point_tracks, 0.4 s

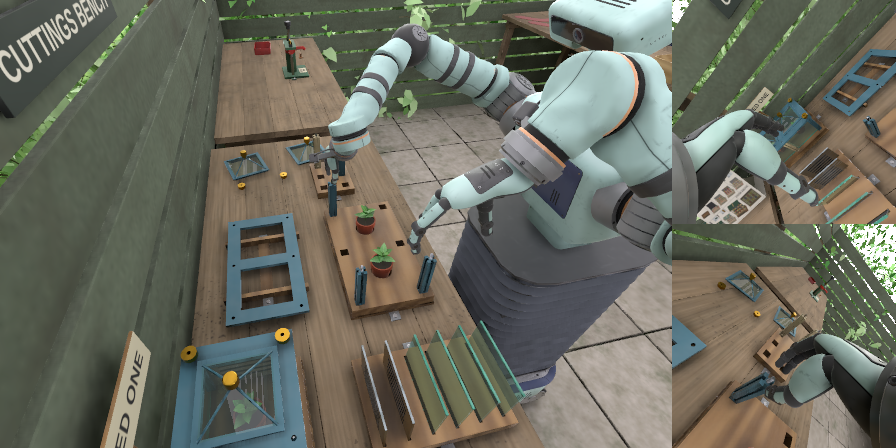R -9 -126 890, -2 72 70, -22 -68 70, 27, tips 12 20 104, 20 59 105, 5 60 105. L 147 15 434, 1 72 69, 98 -14 14, 81, tips 13 10 103, 18 -89 104, 3 -90 105. Base. Camera 690, -1 -72 -69
0: (332.3, 133.7, 0.806)
1: (333.6, 180.3, 0.873)
2: (329.9, 169.8, 0.906)
3: (0.012, 0.020, 0.104)
4: (0.020, 0.059, 0.105)
5: (0.005, 0.060, 0.105)
10: (476.8, 153.3, 0.350)
11: (486.4, 228.7, 0.441)
12: (412.9, 240.6, 0.426)
13: (0.013, 0.010, 0.103)
14: (0.018, -0.089, 0.104)
15: (0.003, -0.090, 0.105)
base: (0.000, 0.000, 0.000)

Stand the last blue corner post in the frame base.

0: (335.4, 106.7, 0.832)
1: (337.0, 154.6, 0.897)
2: (332.8, 144.2, 0.934)
3: (0.012, 0.017, 0.104)
4: (0.020, 0.062, 0.105)
5: (0.005, 0.062, 0.105)
10: (476.7, 153.1, 0.351)
11: (486.4, 228.6, 0.441)
12: (412.9, 240.4, 0.427)
